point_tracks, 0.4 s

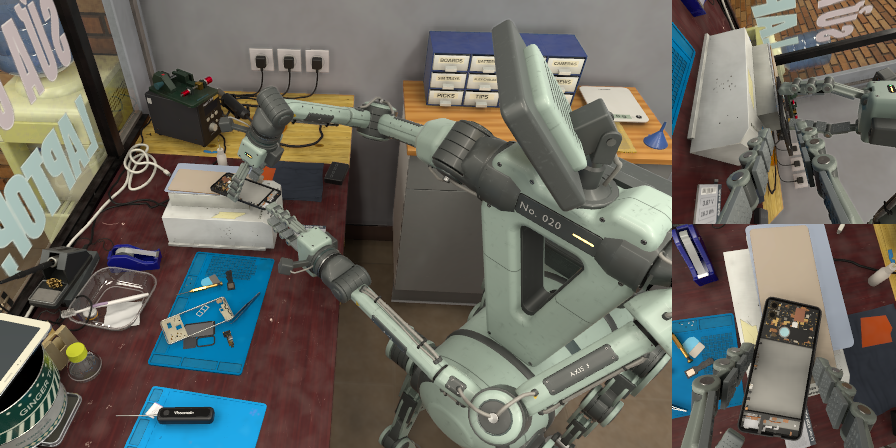R -204 -89 1203, -36 54 76, 47 -60 65, 69. L -129 -15 1151, -64 -52 56, 0 -73 -68, 27. Camera 910, 0 -73 -68
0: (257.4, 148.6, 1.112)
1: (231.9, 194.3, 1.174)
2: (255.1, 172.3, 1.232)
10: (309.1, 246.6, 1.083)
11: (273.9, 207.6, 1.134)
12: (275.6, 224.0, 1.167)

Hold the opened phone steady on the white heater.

0: (257.3, 148.8, 1.112)
1: (233.2, 193.2, 1.178)
2: (253.9, 173.7, 1.229)
10: (302.7, 240.1, 1.095)
11: (268.2, 201.8, 1.147)
12: (270.2, 218.2, 1.179)
